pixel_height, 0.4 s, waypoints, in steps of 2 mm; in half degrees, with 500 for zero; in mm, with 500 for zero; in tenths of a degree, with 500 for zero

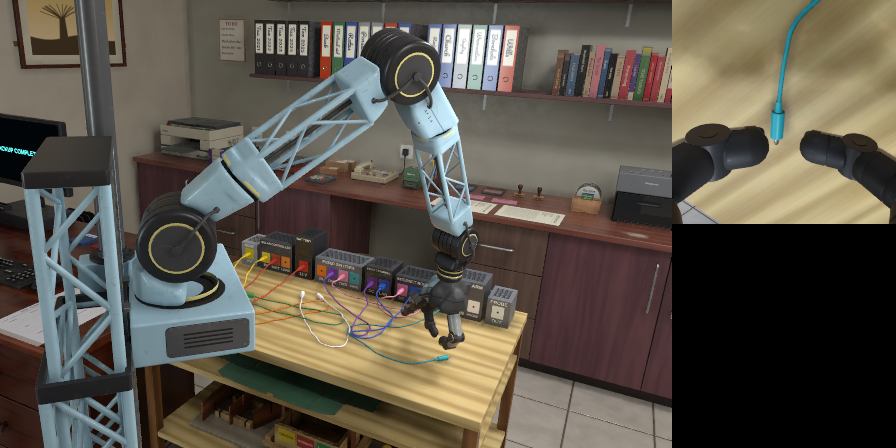R 284 700 1256, -4 100 8, -37 -9 92, 20, tips 0 -22 158, 30 123 158, 0 21 161, -30 125 157. Base. Camera 1565, 1 31 95, 100 -4 0

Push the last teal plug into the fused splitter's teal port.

R443338431500501499501i500501499m500500500r500500500 B500500500
